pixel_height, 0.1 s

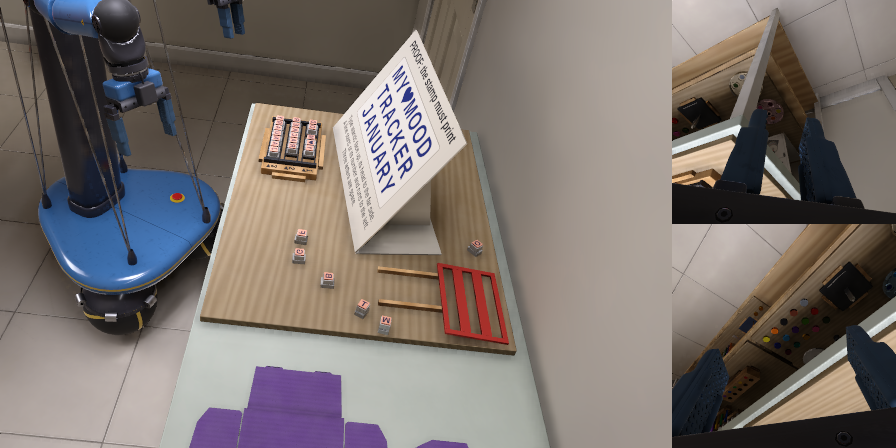R -276 712 985, 19 97 -17, 66 0 76, 94. L -171 712 1479, 20 97 -17, 63 1 77, 28. Base. Camera 839, 8 67 74, 99 -12 0

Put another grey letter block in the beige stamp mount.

R147138126500500500500 L233030127500500500500 B495449557
